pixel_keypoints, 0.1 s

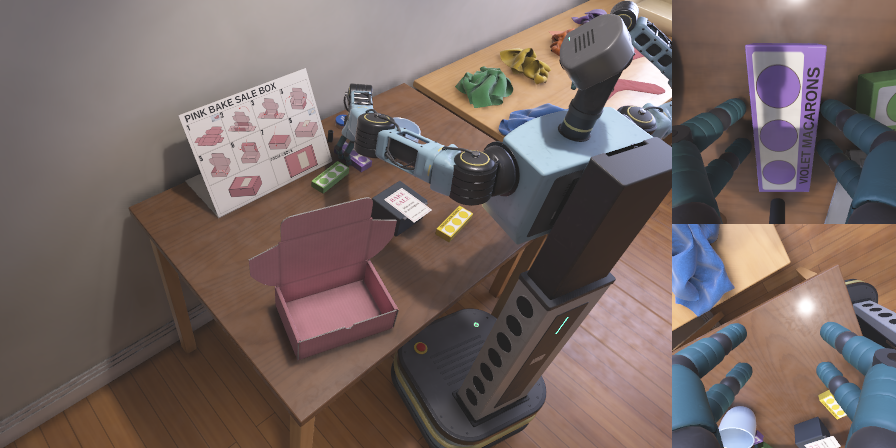R 722 -380 1494, -7 68 73, 23 73 -65, 55, tips 18 -36 131, 19 36 131, -19 36 131, -19 -35 131. L 56 -224 1678, -7 68 73, -73 46 -50, 56, tips 18 36 131, 19 -37 131, -19 -36 131, -19 36 131. Base. Camera 1093, 7 -68 -73

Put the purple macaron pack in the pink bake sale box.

R766245500740290502756314498t500500500i500500500m500500500r500499499 L520350500509401501524389498t500495500i500505500m500505500r500495500 B500500500
